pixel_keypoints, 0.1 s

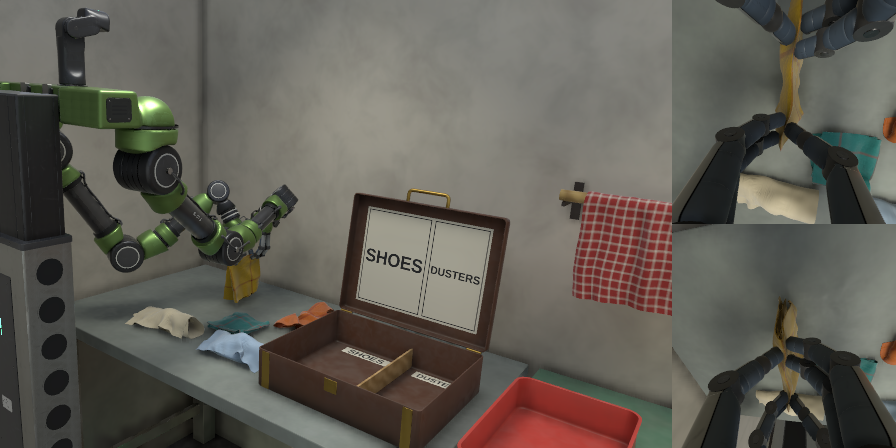R -287 105 2033, -25 95 20, 79 32 -51, 0, tips 0 -9 145, 12 10 146, -12 7 147. L -343 121 1960, -7 90 43, 80 31 -51, 0, tips 0 9 146, 12 -6 147, -12 -11 146. Base. Camera 1532, 5 -97 -23

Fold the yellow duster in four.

R425495500416543499418545501t500512494i500491496m500488494 L397504500399553501396551499t500485493i500512495m500508497 B500500500
